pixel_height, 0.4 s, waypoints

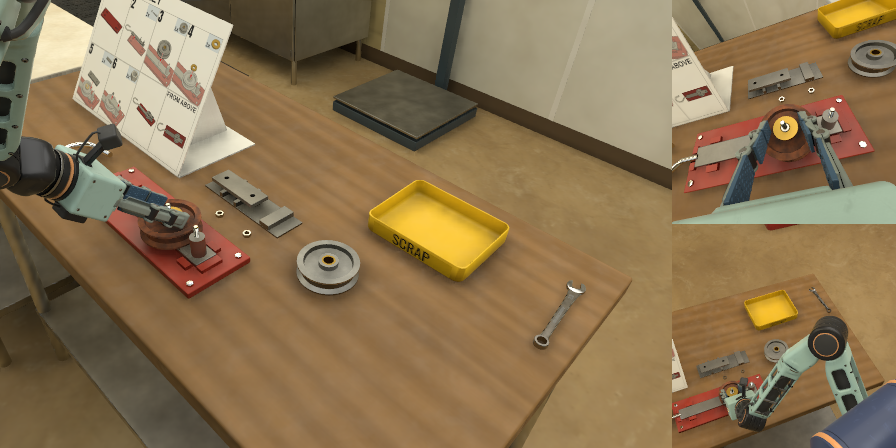R -239 549 689, 50 67 54, 72 2 -69, 50. Base. Camera 619, 4 63 77, 100 -6 0

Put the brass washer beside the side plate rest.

R163208069500500500481
